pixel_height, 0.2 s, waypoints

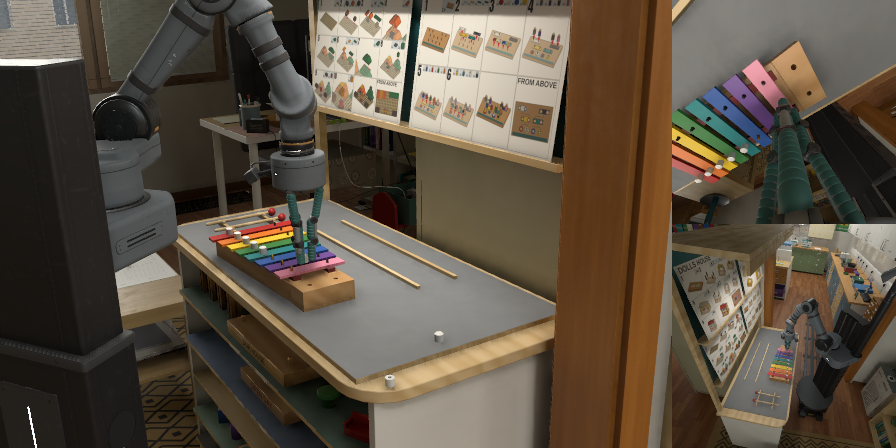R -83 493 1348, 1 100 -1, 61 -1 -79, 13. Base. Camera 586, -1 31 95, 100 4 0

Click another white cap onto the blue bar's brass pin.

R284247096501497501494 B500500500
